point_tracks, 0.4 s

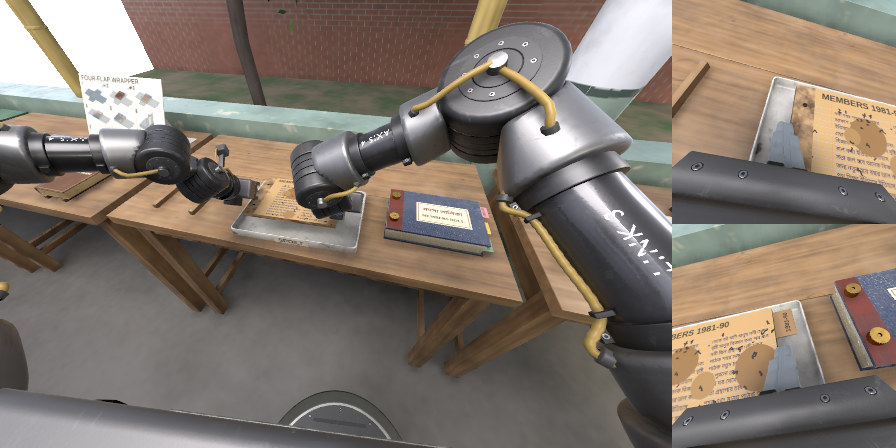R 24 -59 628, 17 -3 99, 98 14 -16, 0. L -247 -97 667, 12 -4 99, 98 14 -12, 0. Base. Head 6 46. Camera 502, 0 -70 -72
0: (336.6, 199.1, 0.509)
1: (340.0, 201.7, 0.629)
2: (347.0, 202.5, 0.626)
10: (227.9, 185.4, 0.548)
11: (255.1, 190.9, 0.666)
12: (248.8, 190.1, 0.668)
base: (0.000, 0.000, 0.000)
head: (0.100, 0.799)

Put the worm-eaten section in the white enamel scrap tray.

0: (335.9, 213.3, 0.560)
1: (338.4, 213.0, 0.680)
2: (344.9, 213.9, 0.678)
10: (239.0, 199.4, 0.598)
11: (263.3, 202.2, 0.715)
12: (257.5, 201.4, 0.718)
